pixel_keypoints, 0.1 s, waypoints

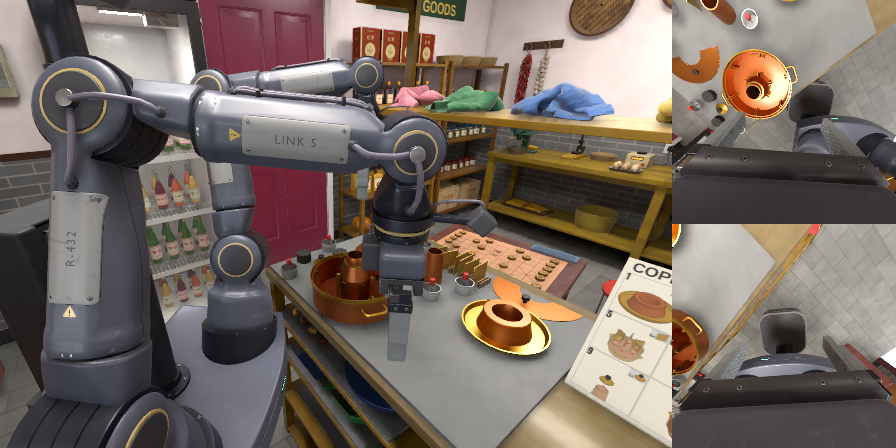R 77 123 435, 1 92 40, -12 39 -91, 110. L 62 -87 734, 1 92 40, -12 39 -91, 110. Base. Camera 1458, -1 -92 -40

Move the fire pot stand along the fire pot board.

R563514501 L528359501 B477533388
